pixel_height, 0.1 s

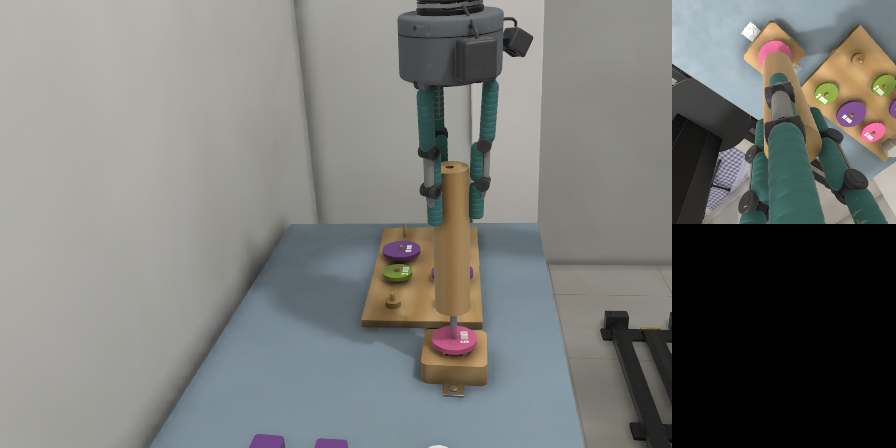R 99 266 653, -2 100 1, -96 -2 29, 37. Base. Camera 476, -4 39 92, 100 9 0

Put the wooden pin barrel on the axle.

R450227182500500500492
